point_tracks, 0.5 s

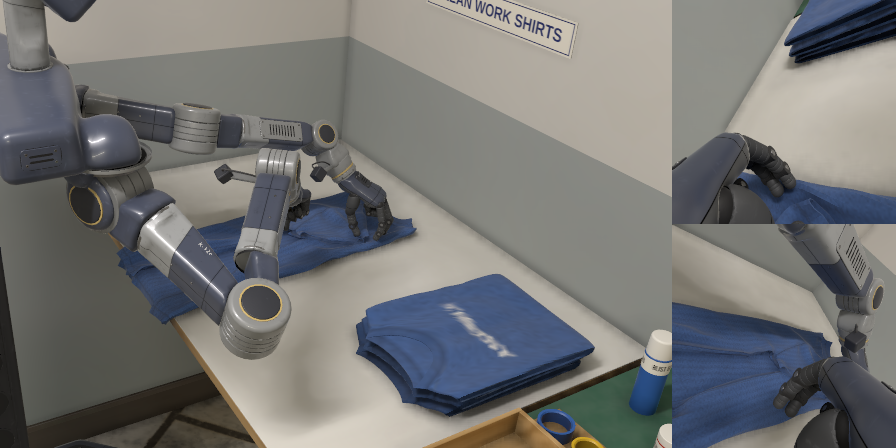R -110 14 1562, -6 83 56, 12 -55 82, 38, tips 15 20 124, 23 73 125, 7 73 125, -10 40 66, -21 39 60. L 70 18 1793, 1 89 46, -97 -11 23, 30, tips 15 -24 124, 24 -69 125, 6 -69 125, -10 -40 66, -21 -39 60. Base. Camera 1692, 7 -88 -47
0: (279.4, 177.2, 1.494)
1: (275.6, 239.0, 1.538)
2: (280.9, 222.1, 1.586)
3: (0.015, 0.020, 0.124)
4: (0.023, 0.073, 0.125)
5: (0.007, 0.073, 0.125)
6: (-0.010, 0.040, 0.066)
7: (-0.021, 0.039, 0.060)
10: (366.8, 181.9, 1.738)
11: (355.5, 229.9, 1.799)
12: (377.3, 232.4, 1.787)
13: (0.015, -0.024, 0.124)
14: (0.024, -0.069, 0.125)
15: (0.006, -0.069, 0.125)
16: (-0.010, -0.040, 0.066)
17: (-0.021, -0.039, 0.060)
base: (0.000, 0.000, 0.000)

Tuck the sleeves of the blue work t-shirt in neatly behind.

0: (279.5, 177.3, 1.494)
1: (275.7, 239.0, 1.538)
2: (281.0, 222.1, 1.586)
4: (0.023, 0.074, 0.125)
6: (-0.010, 0.040, 0.065)
10: (362.6, 181.4, 1.740)
11: (358.3, 231.1, 1.798)
12: (380.1, 231.0, 1.784)
14: (0.023, -0.069, 0.125)
16: (-0.010, -0.040, 0.065)
17: (-0.022, -0.040, 0.059)
